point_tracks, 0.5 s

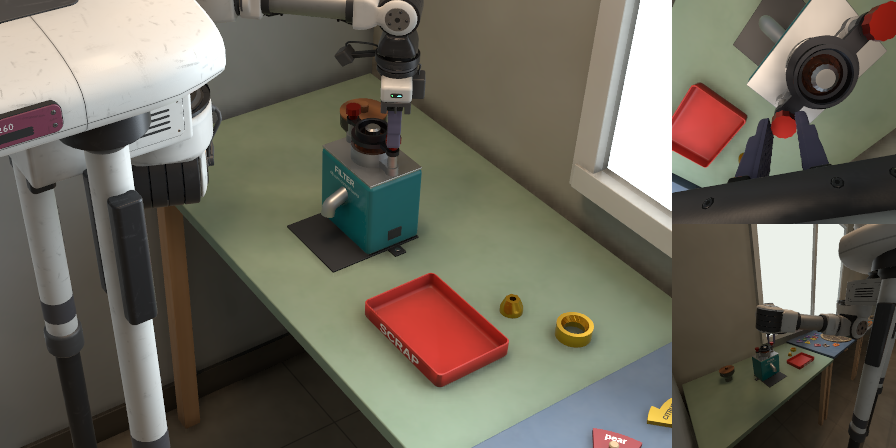R 93 -145 1817, -1 79 61, 5 -61 79, 25. Base. Camera 1212, 2 -79 -61
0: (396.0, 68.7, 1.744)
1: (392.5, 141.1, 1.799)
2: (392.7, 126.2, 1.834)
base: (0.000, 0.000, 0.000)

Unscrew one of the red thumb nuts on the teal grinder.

0: (395.6, 68.6, 1.744)
1: (398.3, 135.0, 1.813)
2: (386.9, 132.1, 1.820)
